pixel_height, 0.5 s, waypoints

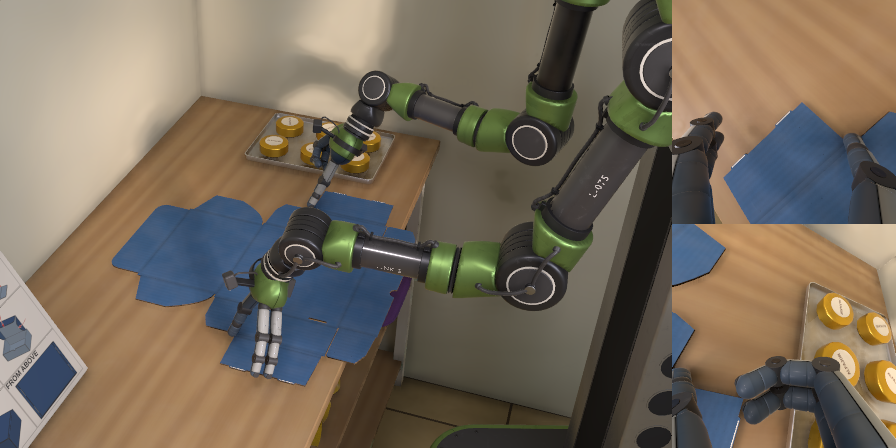R -15 1054 1668, -60 73 33, 4 -39 92, 63, tips 0 -102 128, 12 -22 97, -12 -22 98. L -108 1061 1110, -29 88 -38, -40 25 88, 126, tips 0 76 145, 12 -74 147, -12 -74 147. Base. Camera 1094, 2 59 81, 100 -4 0

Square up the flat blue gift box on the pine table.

R341167040500500500503t500497497i500500500m500500500 L288349032499500499500t500499501 B500500500
